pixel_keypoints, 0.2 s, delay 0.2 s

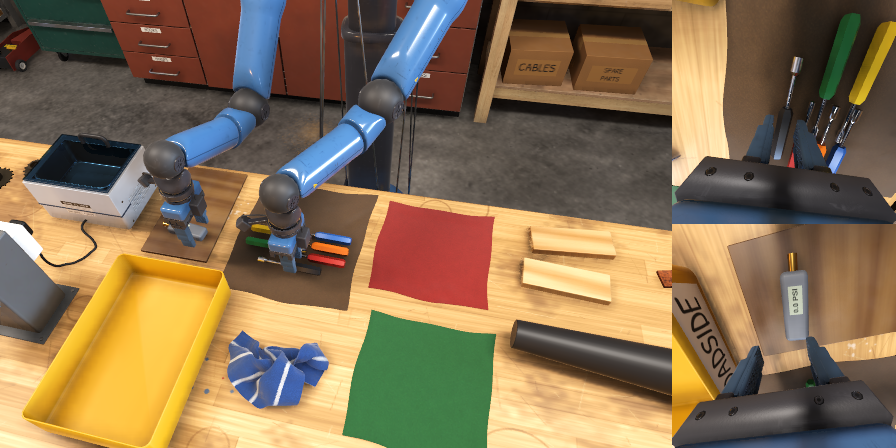R -325 14 1101, 4 62 78, 25 -76 60, 60. L -98 82 1073, 4 62 78, 25 -76 60, 30. Camera 1799, -4 -62 -78

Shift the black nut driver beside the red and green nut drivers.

R344456500 L450511512460546511453572511
